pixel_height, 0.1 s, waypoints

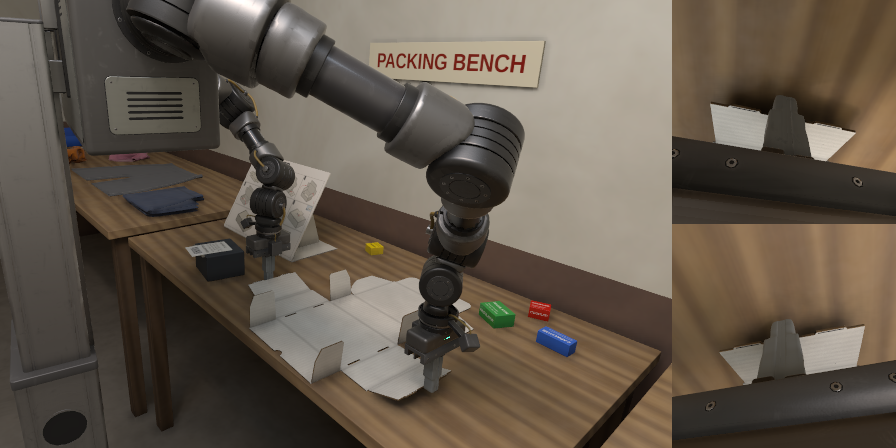R 196 548 738, 2 100 -1, -78 0 -63, 0. L -163 549 1183, -1 100 1, 78 0 62, 0. Base. Camera 583, 1 32 95, 100 -4 0

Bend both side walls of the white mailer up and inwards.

R428379037504500504501 L269275037495500496501 B500500500
